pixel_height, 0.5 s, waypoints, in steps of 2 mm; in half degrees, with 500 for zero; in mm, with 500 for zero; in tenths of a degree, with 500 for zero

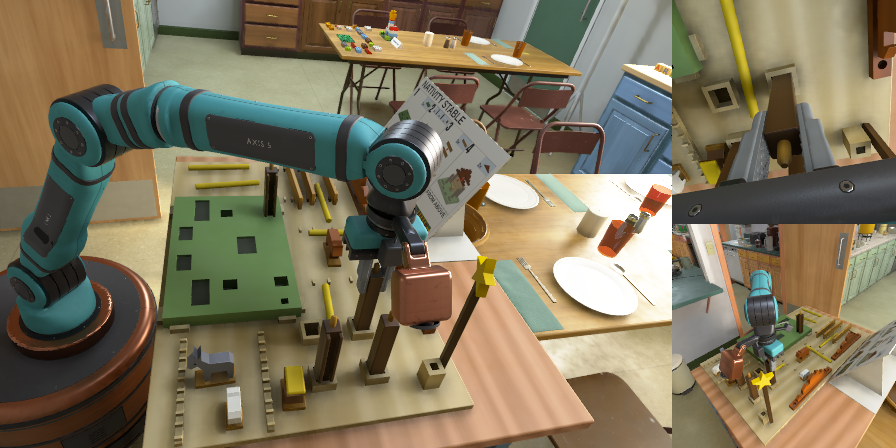R 124 480 491, 0 100 0, 97 0 23, 23. Base. Camera 1530, 8 60 80, 99 -14 0

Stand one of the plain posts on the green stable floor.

R334239559500500500477 B500500500
